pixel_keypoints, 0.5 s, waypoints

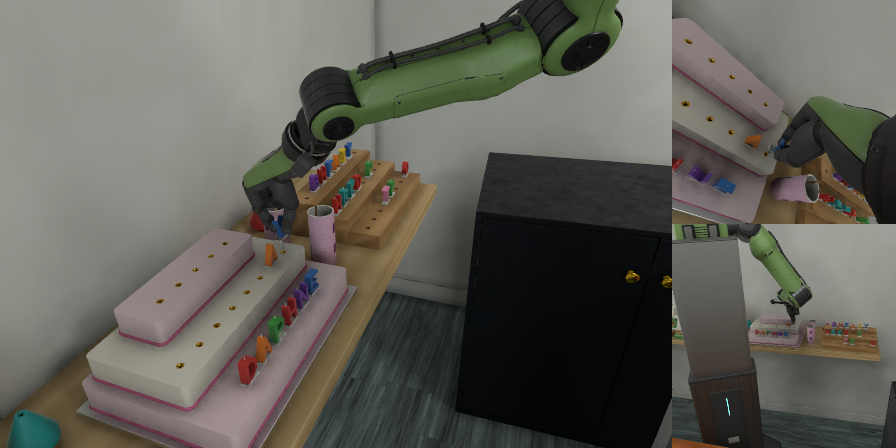R -85 1 728, 11 78 61, -91 -17 38, 0, tips 16 36 124, 17 56 126, 6 45 65, -10 42 57. Base. Camera 478, -4 -88 -48

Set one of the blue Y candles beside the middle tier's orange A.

R429420517451522514437518516t501509497i501491497m500500500r500499500 B500500500
